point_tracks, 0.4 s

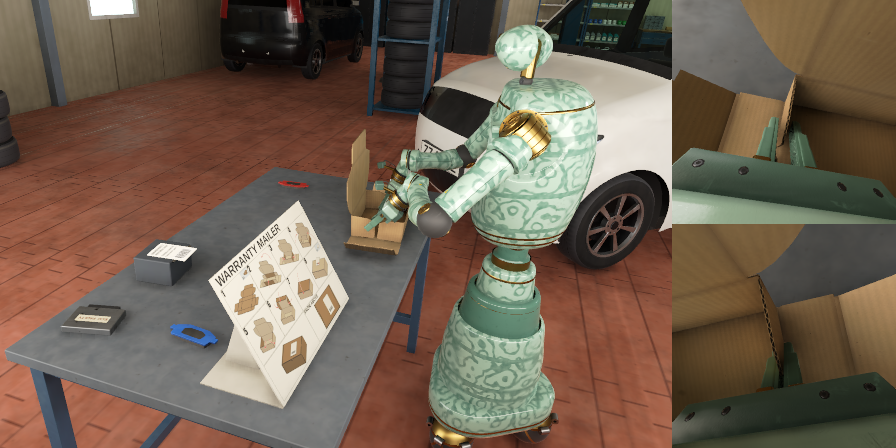R 175 -68 1926, -44 77 47, 23 -40 89, 2. L 111 5 1692, -66 59 46, 26 -40 88, 17. Base. Camera 1571, 4 -90 -43
0: (397.4, 179.3, 1.870)
1: (381.0, 206.1, 1.916)
2: (381.9, 203.8, 1.936)
10: (394.3, 202.6, 1.637)
11: (369.5, 222.4, 1.709)
12: (367.3, 226.8, 1.676)
base: (0.000, 0.000, 0.000)

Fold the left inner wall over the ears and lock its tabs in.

0: (397.1, 181.4, 1.875)
1: (380.9, 207.8, 1.922)
2: (381.7, 205.8, 1.940)
10: (396.3, 197.2, 1.627)
11: (372.4, 218.1, 1.701)
12: (370.0, 223.0, 1.665)
